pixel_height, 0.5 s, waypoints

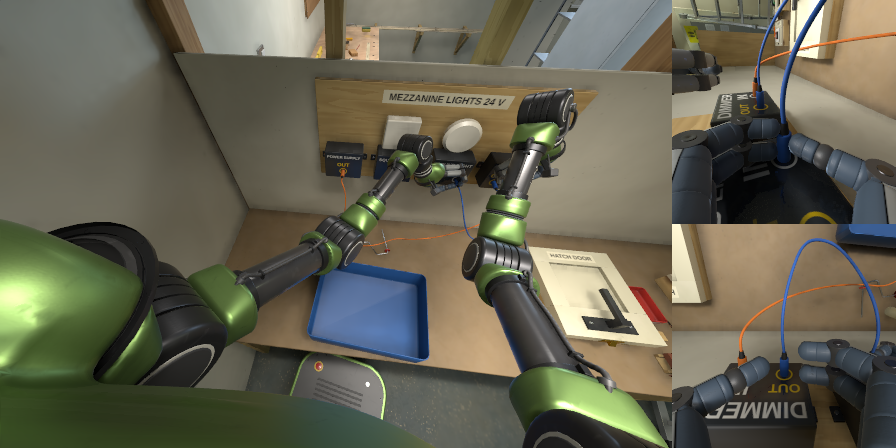R 514 471 482, 0 100 4, -100 0 2, 24, tips 0 -21 129, 12 20 131, -12 20 131. L 406 525 537, 94 33 -3, -33 94 11, 8, tips 0 13 127, 12 -12 130, -12 -12 130. Base. Camera 884, 0 81 58, 100 0 0

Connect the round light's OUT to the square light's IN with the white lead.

R509183414499501500501t500500500i500500500m500500500 L458183358500501501517t500509503i500491501m500492501 B500500500
